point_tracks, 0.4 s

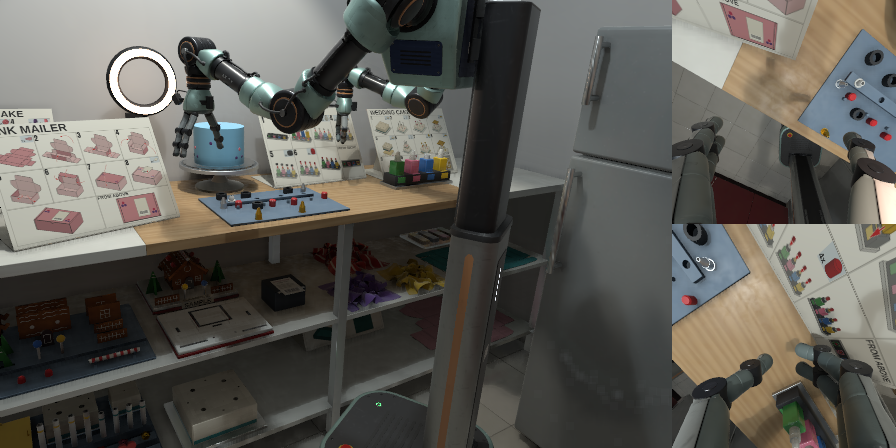R 23 -314 1824, -5 94 32, -11 -33 94, 24, tips 0 -21 145, 12 20 146, -12 20 146. L -351 -199 1291, -6 95 32, 47 -26 84, 126, tips 0 75 145, 12 -74 147, -12 -74 147. Base. Camera 466, 6 -95 -32
0: (343.2, 103.9, 1.785)
1: (341.9, 138.4, 1.803)
2: (340.5, 136.4, 1.845)
3: (0.000, -0.021, 0.145)
4: (0.012, 0.020, 0.146)
5: (-0.012, 0.020, 0.146)
10: (198.2, 98.9, 1.252)
11: (218.5, 142.8, 1.352)
12: (179.0, 150.1, 1.229)
13: (0.000, 0.075, 0.145)
14: (0.012, -0.074, 0.147)
15: (-0.012, -0.074, 0.147)
base: (0.000, 0.000, 0.000)

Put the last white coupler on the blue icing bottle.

0: (343.5, 103.8, 1.784)
1: (342.2, 138.2, 1.803)
2: (340.8, 136.2, 1.844)
10: (198.6, 98.6, 1.252)
11: (218.8, 142.7, 1.352)
12: (179.4, 149.8, 1.228)
base: (-0.008, 0.044, 0.241)
